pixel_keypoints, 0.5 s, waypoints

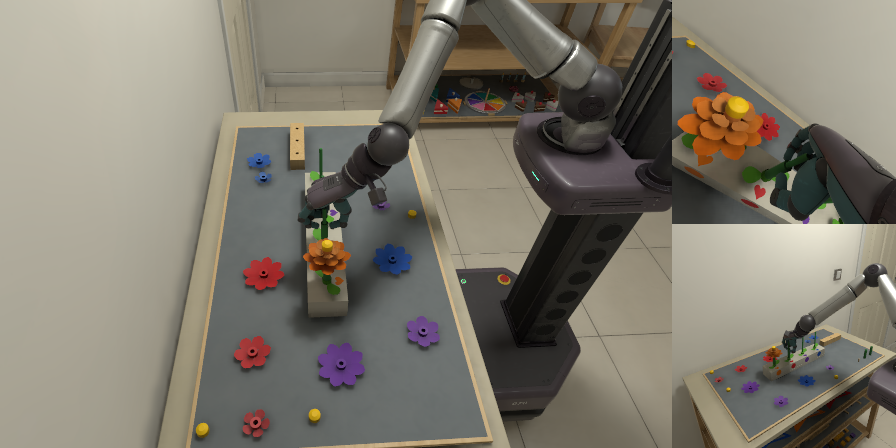R -26 9 970, -5 70 72, -100 1 -7, 10, tips 18 29 107, 18 64 108, 7 44 68, -10 42 61, -22 40 55. Base. Camera 819, 2 -70 -72

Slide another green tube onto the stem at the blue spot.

R489437495t500500500i500501500m500500506r500500504l501499505 B500500500
